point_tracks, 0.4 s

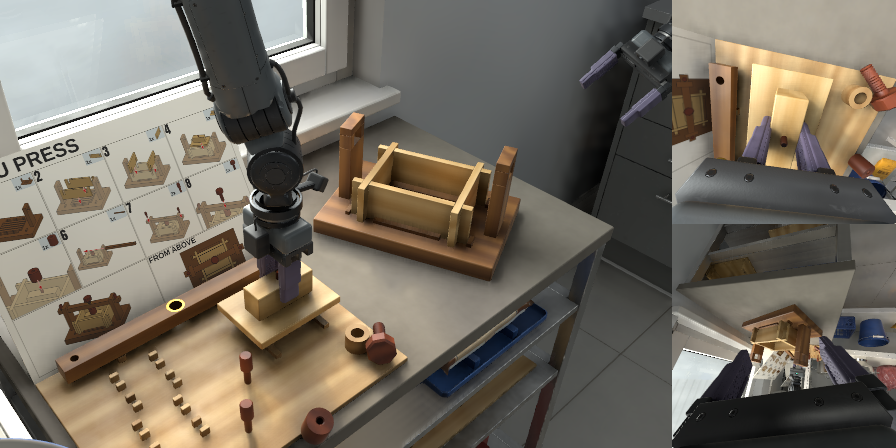R 482 -222 1236, -72 66 21, 52 72 -46, 94. L -82 86 1004, -2 80 60, 67 45 -58, 35. Base. Camera 756, 2 -80 -60
0: (662.1, 50.3, 1.211)
1: (584.5, 78.0, 1.262)
2: (629.3, 119.1, 1.210)
10: (275.7, 215.6, 0.932)
11: (290.3, 292.7, 0.987)
12: (266.3, 273.2, 1.020)
base: (0.000, 0.000, 0.000)

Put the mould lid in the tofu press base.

10: (292.7, 173.0, 0.923)
11: (299.9, 246.5, 0.990)
12: (289.0, 241.2, 1.000)
